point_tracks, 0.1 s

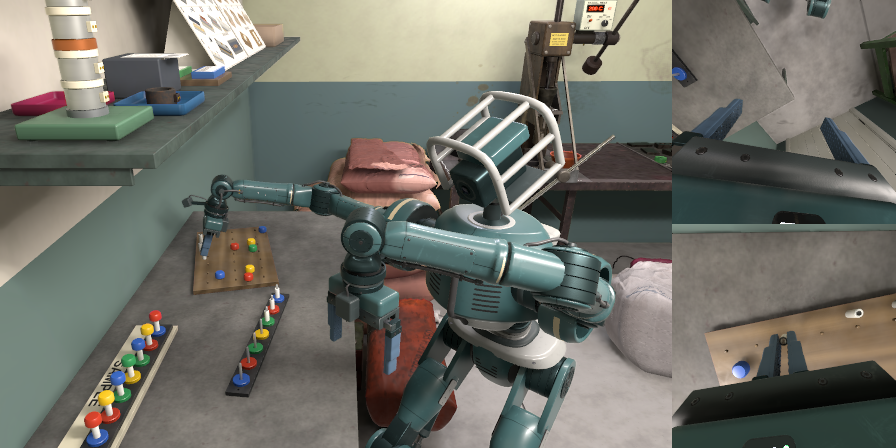R -396 80 1549, -32 89 31, -23 -39 89, 11. L 42 203 841, 0 92 40, 70 28 -66, 110. Base. Camera 752, 0 -92 -40
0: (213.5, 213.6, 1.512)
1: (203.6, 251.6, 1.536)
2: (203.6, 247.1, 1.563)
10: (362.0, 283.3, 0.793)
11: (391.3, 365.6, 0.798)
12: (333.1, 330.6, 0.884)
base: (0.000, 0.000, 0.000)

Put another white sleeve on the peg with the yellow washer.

0: (219.1, 216.5, 1.470)
1: (208.8, 255.4, 1.495)
2: (208.7, 251.1, 1.520)
10: (362.0, 283.4, 0.793)
11: (391.3, 365.7, 0.798)
12: (333.1, 330.6, 0.884)
